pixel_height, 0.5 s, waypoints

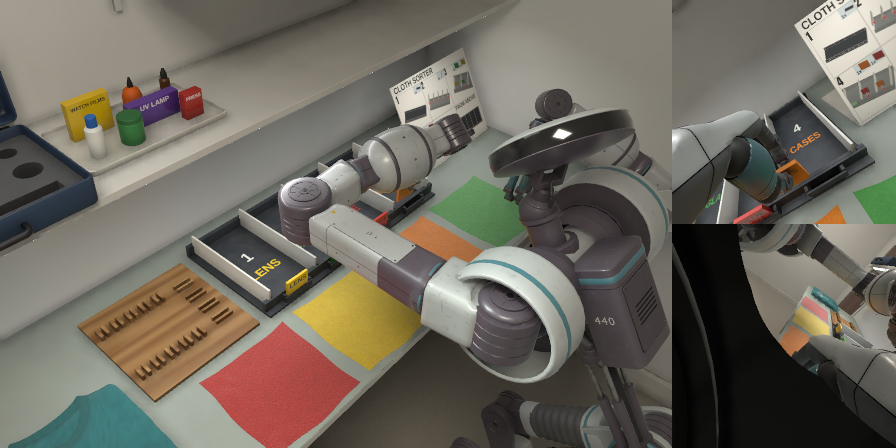R 545 1016 1407, 1 100 1, -67 1 -75, 44, tips 22 26 153, 30 90 154, 6 90 154. L 224 1009 1436, -3 100 3, 74 4 -67, 2, tips 22 -47 152, 30 -69 154, 6 -70 154. Base. Camera 1131, 1 63 78, 100 -2 0

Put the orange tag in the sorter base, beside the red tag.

R522192115500500500499t500499500i500500500m500499500 L415183092501500499498t503477491i499516493m501507496 B500500500
